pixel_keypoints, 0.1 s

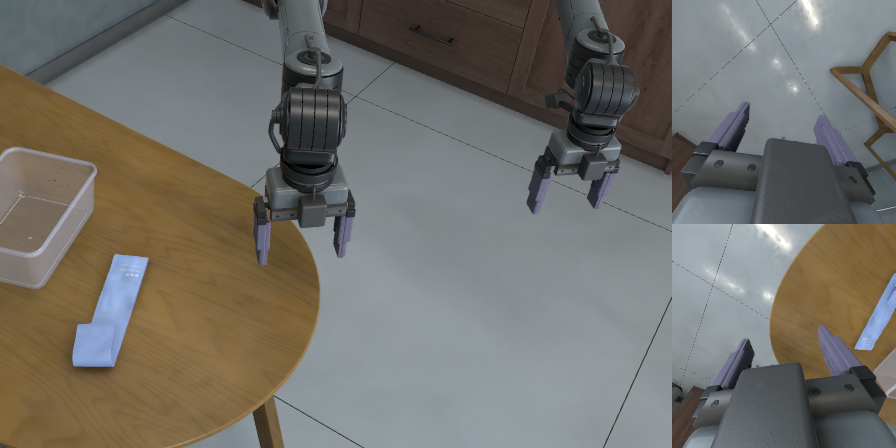R -46 31 1151, -9 73 67, -97 9 -23, 94. L 359 -37 1372, -9 73 67, -97 8 -23, 94. Base. Camera 963, 9 -73 -67

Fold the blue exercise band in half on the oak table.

R470448512 L744387510 B500500500
